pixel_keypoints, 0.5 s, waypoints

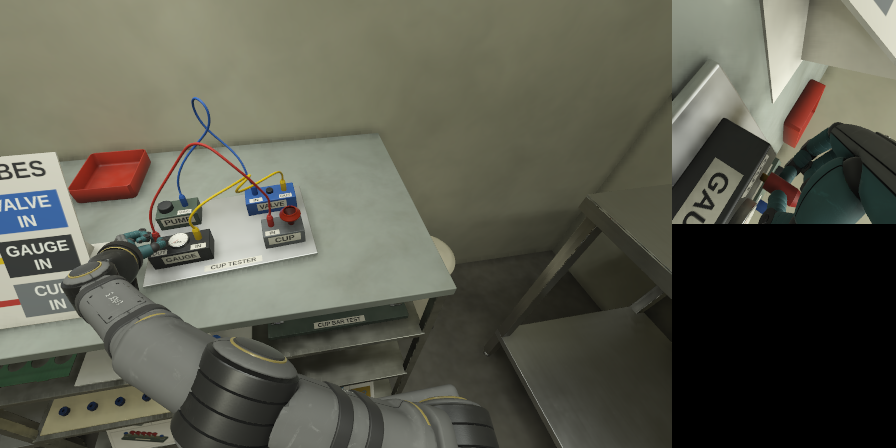R -362 25 660, 41 -27 87, -90 -27 34, 2, tips 15 28 89, 15 48 91, 6 38 53. Base. Head -10 46. Camera 559, 0 -70 -72

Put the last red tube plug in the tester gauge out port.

R260527473327515485317508488t500496500i500504500m500500500 B500500500 E500500
